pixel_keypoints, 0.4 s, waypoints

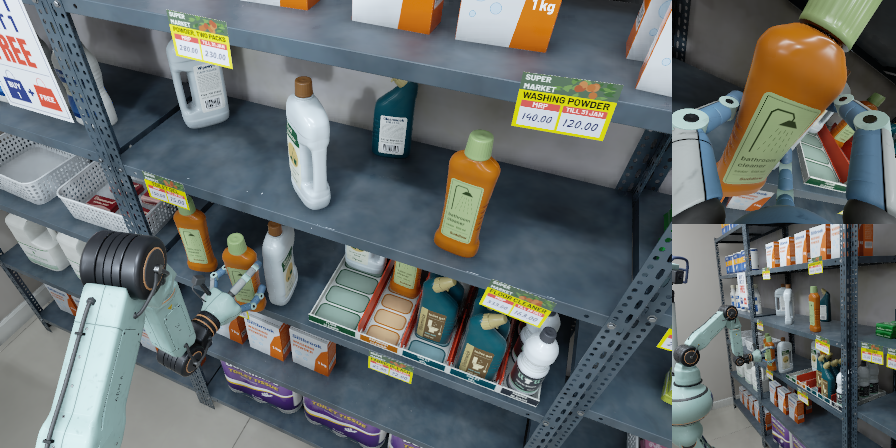R -216 123 1195, 47 -63 62, 88 34 -32, 92, tips 0 -56 147, 45 29 148, -45 29 147. Base. Camera 1071, 0 -72 -69

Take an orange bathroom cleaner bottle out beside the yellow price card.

R374589550386530545417548552t500530496i486478497m512484498 B500500500
